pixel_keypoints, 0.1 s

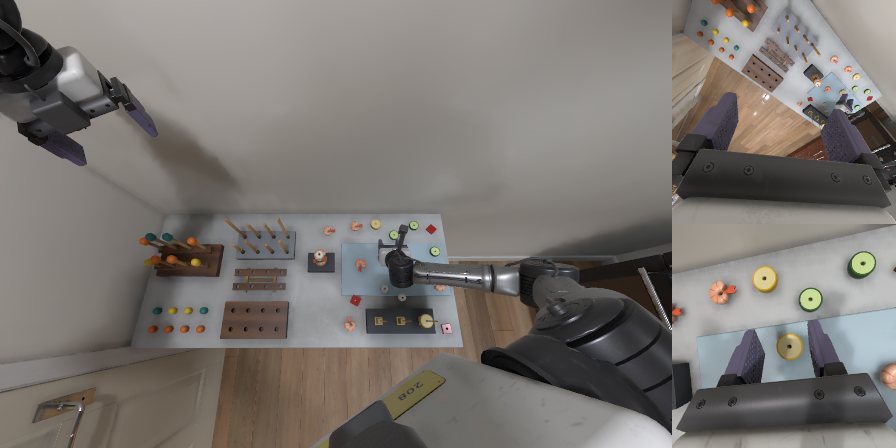R 189 76 868, 0 -35 94, 100 -1 0, 50. L -333 -129 361, 0 36 93, 86 -47 18, 94. Base. Head -30 69. Camera 926, 0 -36 -93

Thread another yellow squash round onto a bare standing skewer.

R558556518 L176248501314346501236392501 B500500500
